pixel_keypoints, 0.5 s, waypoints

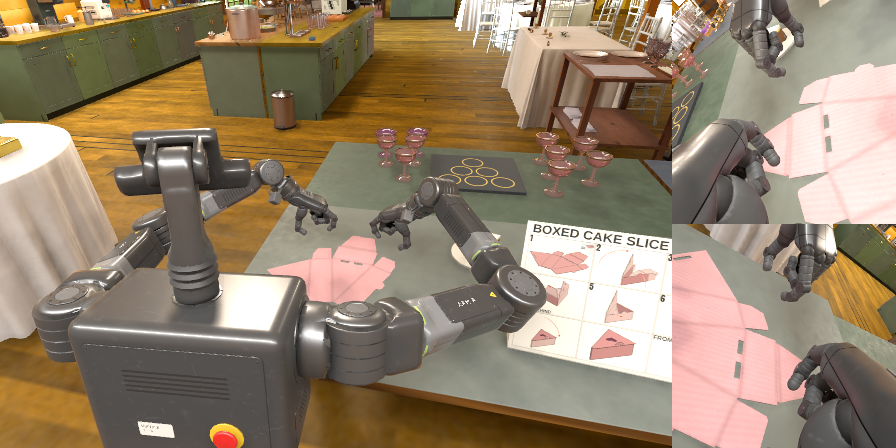R 144 51 1108, -2 81 58, -77 -39 51, 38, tips 16 10 115, 15 82 114, 6 43 74, -10 40 66, -21 39 60. L -54 22 1165, 10 84 54, -99 12 -1, 37, tips 16 -11 115, 15 -82 114, 6 -43 75, -10 -40 66, -22 -39 60. Base. Camera 1508, -3 -84 -54

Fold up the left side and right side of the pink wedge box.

R553490521558549520543539516t499502497i499500499m500500501r500500500l500500500 L479474516474528515490526516t500500497i500500500m501500500r500500501l500500500 B500500500
